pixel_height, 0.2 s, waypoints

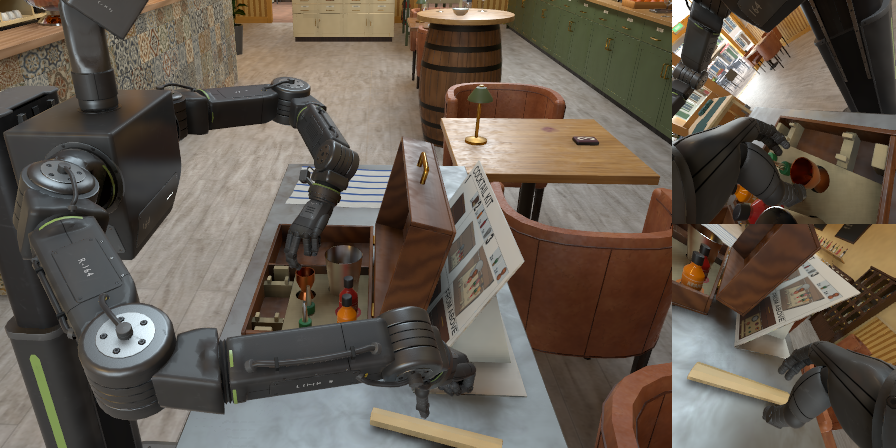R 133 573 596, 4 100 7, 64 -8 76, 43, tips 13 12 104, 20 67 105, 5 68 106, -8 34 56, -18 33 50. L -68 570 981, 0 100 -2, 58 1 82, 47, tips 13 -9 104, 20 -69 105, 5 -69 105, -8 -33 55, -18 -33 50. Base. Camera 694, 0 45 89, 100 1 0

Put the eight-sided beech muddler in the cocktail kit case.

R437402085501472497502t500498500i500501500m500501500r501500500l499500500 L304256124500500500501t500500500i500500500m500500500r500500500l500500500 B500500500
